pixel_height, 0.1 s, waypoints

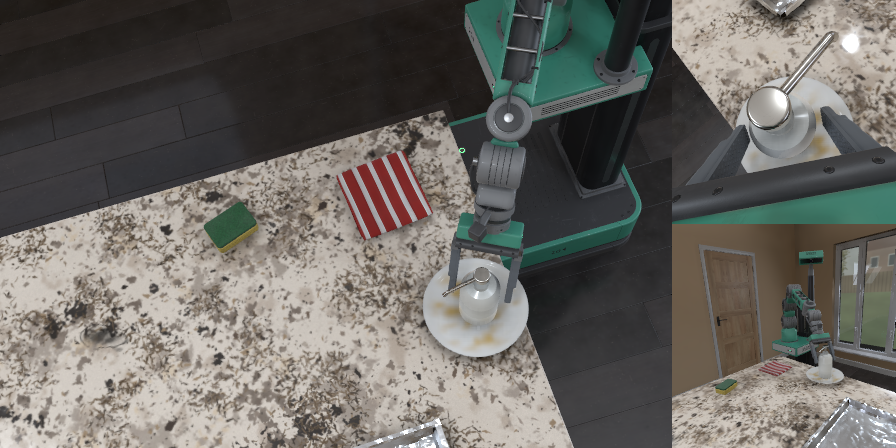R 106 1584 600, -13 84 -52, -97 0 24, 92. Camera 1685, -9 90 42, 99 10 0

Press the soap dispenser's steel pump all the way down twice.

R482273130501501500460
